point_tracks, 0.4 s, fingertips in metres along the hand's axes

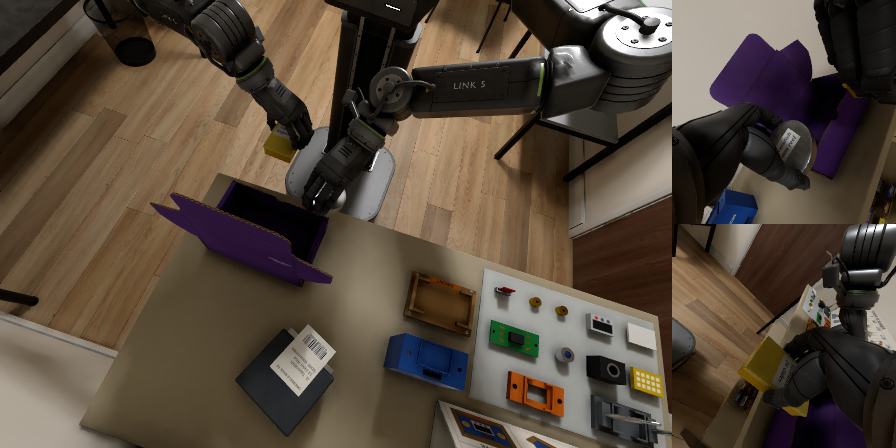R -93 -180 625, -13 46 88, 93 36 -5, 50, tips 13 8 105, 18 70 106, 3 71 106, -10 72 102, -23 68 92. L -19 -56 582, -19 60 78, 70 -47 54, 72, tips 13 2 105, 18 -83 105, 4 -83 105, -11 -79 102, -24 -79 90. Base. Camera 653, 10 -39 -92
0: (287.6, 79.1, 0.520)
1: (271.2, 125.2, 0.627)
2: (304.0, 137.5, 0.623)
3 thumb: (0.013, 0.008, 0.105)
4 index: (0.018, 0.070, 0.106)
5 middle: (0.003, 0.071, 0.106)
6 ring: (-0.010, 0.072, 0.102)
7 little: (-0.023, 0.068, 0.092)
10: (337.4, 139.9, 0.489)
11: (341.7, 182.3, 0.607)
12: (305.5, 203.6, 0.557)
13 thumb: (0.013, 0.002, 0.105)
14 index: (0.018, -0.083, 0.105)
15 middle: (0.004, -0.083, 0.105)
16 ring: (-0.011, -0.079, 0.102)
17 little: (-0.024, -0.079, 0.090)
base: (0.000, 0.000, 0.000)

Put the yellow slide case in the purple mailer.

0: (288.9, 81.1, 0.519)
1: (275.6, 128.1, 0.626)
2: (301.4, 137.8, 0.623)
3 thumb: (0.013, 0.021, 0.104)
4 index: (0.018, 0.063, 0.105)
5 middle: (0.003, 0.068, 0.104)
6 ring: (-0.011, 0.070, 0.102)
7 little: (-0.023, 0.069, 0.092)
10: (338.8, 142.5, 0.489)
11: (339.9, 185.8, 0.603)
12: (309.7, 203.8, 0.562)
13 thumb: (0.013, -0.008, 0.107)
14 index: (0.017, -0.075, 0.106)
15 middle: (0.004, -0.080, 0.105)
16 ring: (-0.010, -0.078, 0.102)
17 little: (-0.024, -0.079, 0.091)
base: (-0.015, -0.016, -0.014)
